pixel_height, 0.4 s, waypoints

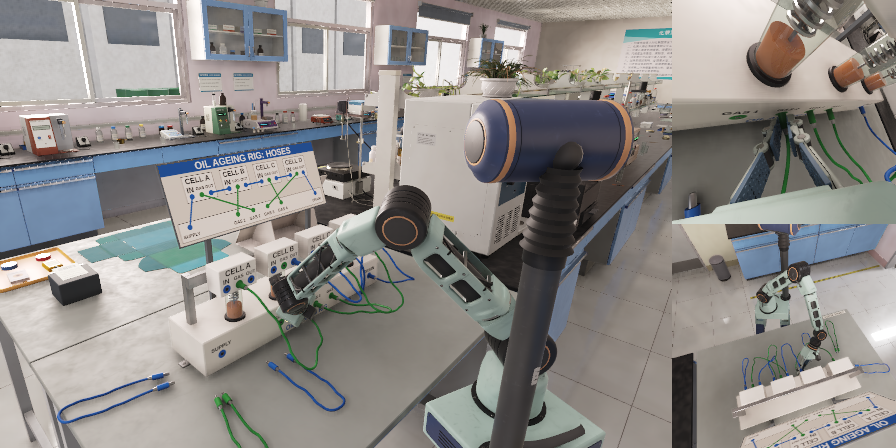R -87 671 1066, 4 66 75, 50 -67 56, 12. Base. Camera 727, 1 34 94, 100 -2 0

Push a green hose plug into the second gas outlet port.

R302313057500501500512 B500500500
